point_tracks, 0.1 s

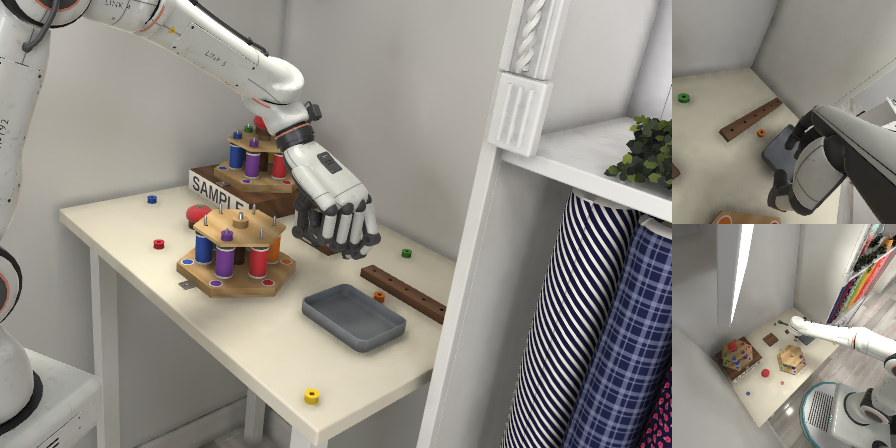R -10 50 1120, -13 90 41, 85 32 -42, 24, tips 24 35 155, 24 98 156, 9 62 106, -14 57 94, -30 56 85. Camera 587, 12 -91 -41
0: (338.3, 187.4, 1.071)
1: (318.0, 248.4, 1.130)
2: (339.9, 257.1, 1.111)
3: (0.024, 0.035, 0.155)
4: (0.024, 0.098, 0.156)
5: (0.009, 0.062, 0.106)
6: (-0.014, 0.057, 0.094)
7: (-0.030, 0.056, 0.085)

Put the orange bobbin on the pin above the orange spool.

0: (362.2, 202.6, 1.084)
1: (342.0, 262.1, 1.143)
2: (363.5, 271.3, 1.122)
3: (0.023, 0.034, 0.155)
6: (-0.014, 0.057, 0.093)
7: (-0.030, 0.055, 0.084)
